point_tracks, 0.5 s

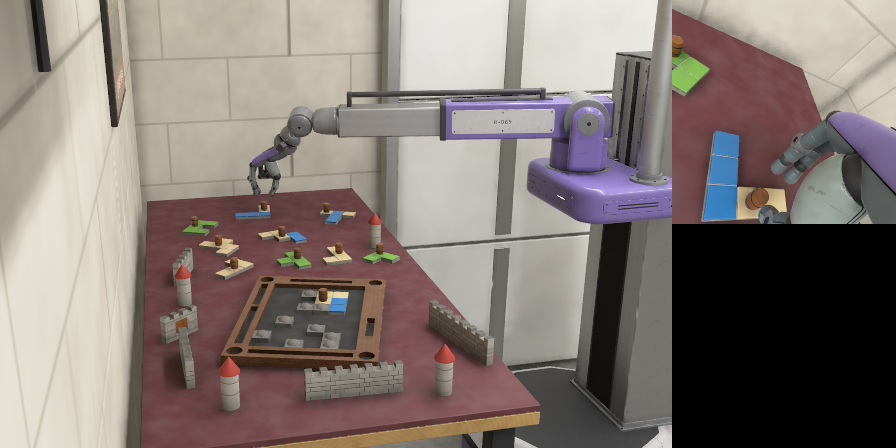R -199 -91 2206, 1 95 32, -91 -12 39, 30, tips 15 25 122, 24 70 123, 6 70 123, -9 32 78, -18 32 70. Base. Camera 672, -1 -95 -32
0: (261.6, 147.6, 2.168)
1: (271.0, 191.0, 2.196)
2: (255.3, 189.0, 2.216)
3: (0.015, 0.025, 0.122)
4: (0.024, 0.070, 0.123)
5: (0.006, 0.070, 0.123)
6: (-0.009, 0.032, 0.078)
7: (-0.018, 0.032, 0.070)
base: (0.000, 0.000, 0.000)

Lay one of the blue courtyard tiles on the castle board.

0: (261.9, 159.7, 2.178)
1: (269.8, 202.5, 2.209)
2: (257.0, 200.8, 2.224)
3: (0.015, 0.029, 0.122)
4: (0.024, 0.064, 0.123)
5: (0.006, 0.066, 0.123)
